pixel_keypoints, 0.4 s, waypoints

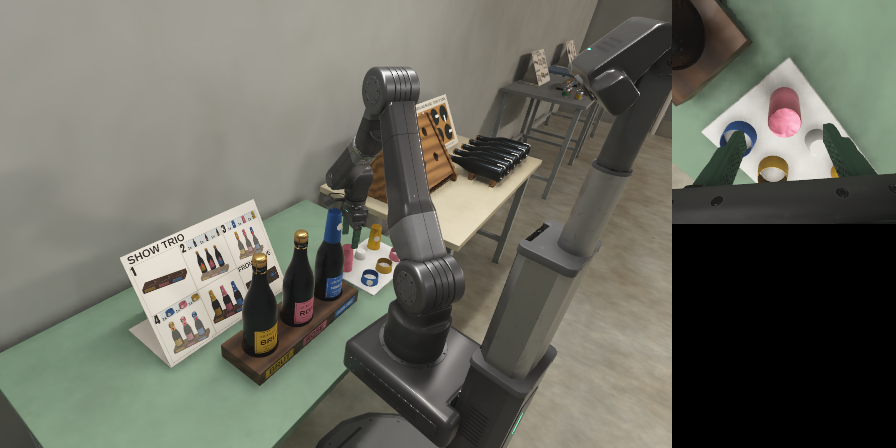R 46 45 1385, -9 85 52, -32 -52 79, 76. Base. Camera 1609, 9 -85 -52

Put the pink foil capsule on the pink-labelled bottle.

R515494521515549524507529517 B500500500
